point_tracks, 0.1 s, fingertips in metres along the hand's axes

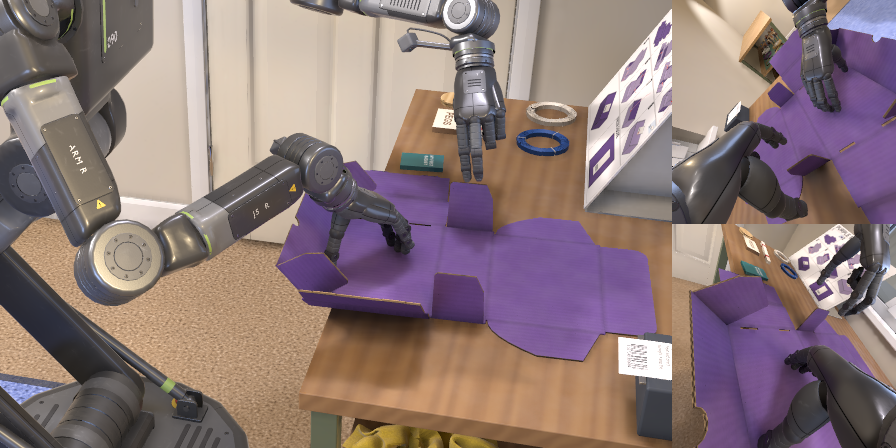R 40 44 1684, 0 85 53, 82 -30 49, 96, tips 15 -11 122, 21 106 124, 4 107 126, -12 107 122, -28 103 103. L 212 -103 1740, 14 87 47, 10 -48 87, 84, tips 16 1 124, 24 -96 127, 6 -99 125, -10 -40 66, -22 -39 60. Base. Camera 1662, 2 -86 -50
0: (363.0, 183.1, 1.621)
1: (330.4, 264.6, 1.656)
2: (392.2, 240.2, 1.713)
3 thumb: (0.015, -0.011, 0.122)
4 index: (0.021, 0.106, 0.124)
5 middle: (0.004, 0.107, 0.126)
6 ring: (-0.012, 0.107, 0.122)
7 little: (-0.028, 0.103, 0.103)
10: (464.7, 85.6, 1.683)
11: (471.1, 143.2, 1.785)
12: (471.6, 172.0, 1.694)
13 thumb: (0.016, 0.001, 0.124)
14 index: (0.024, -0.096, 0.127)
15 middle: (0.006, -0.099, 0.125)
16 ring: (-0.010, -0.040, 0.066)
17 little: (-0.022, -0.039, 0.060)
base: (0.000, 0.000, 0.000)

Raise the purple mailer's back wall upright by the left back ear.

0: (363.1, 190.2, 1.627)
1: (330.1, 269.9, 1.661)
2: (387.3, 249.5, 1.715)
3 thumb: (0.015, -0.008, 0.123)
5 middle: (0.004, 0.096, 0.127)
6 ring: (-0.013, 0.108, 0.121)
7 little: (-0.028, 0.105, 0.102)
10: (466.8, 92.8, 1.683)
11: (472.4, 152.4, 1.777)
12: (472.8, 176.6, 1.702)
13 thumb: (0.015, -0.010, 0.124)
14 index: (0.024, -0.089, 0.125)
15 middle: (0.006, -0.086, 0.125)
16 ring: (-0.010, -0.040, 0.067)
17 little: (-0.021, -0.039, 0.060)
